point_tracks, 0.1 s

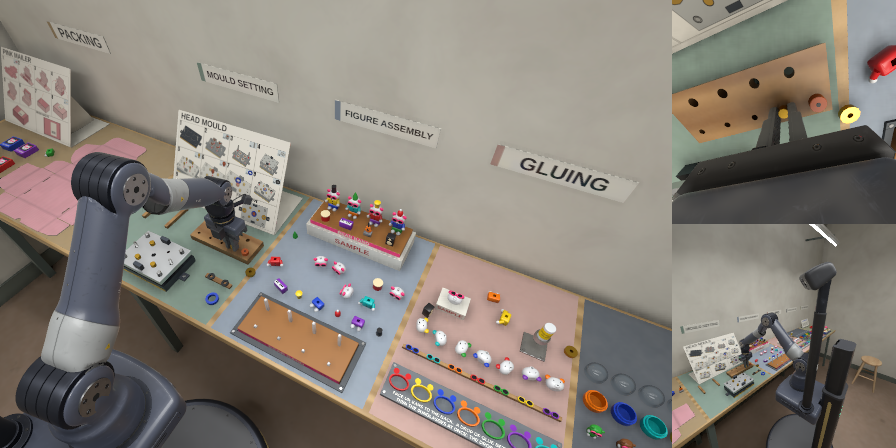R -315 65 1155, 0 67 74, 89 34 -31, 13. Base. Camera 1736, 0 -67 -74
0: (222.8, 217.3, 1.067)
1: (226.8, 242.4, 1.161)
2: (235.7, 246.4, 1.150)
base: (0.000, 0.000, 0.000)

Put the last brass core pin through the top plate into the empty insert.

0: (222.5, 216.1, 1.063)
1: (228.3, 242.1, 1.155)
2: (233.7, 244.5, 1.149)
